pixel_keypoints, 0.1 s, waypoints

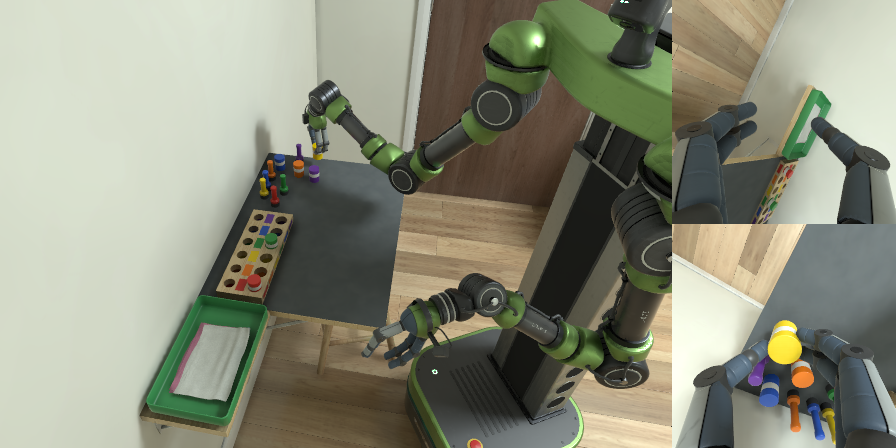R -63 -262 1677, 0 72 69, 43 63 -65, 27, tips 0 -23 145, 12 21 146, -12 20 146. L 91 264 1004, -67 67 32, -67 -35 -66, 60, tips 0 39 145, 12 -38 146, -12 -38 147. Base. Camera 1045, 0 -72 -69

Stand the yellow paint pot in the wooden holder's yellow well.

R478330481478374479481380484t500510497i500494498m500492498 L586640500531688498556699502t500500500i500500500m500500500 B500500500
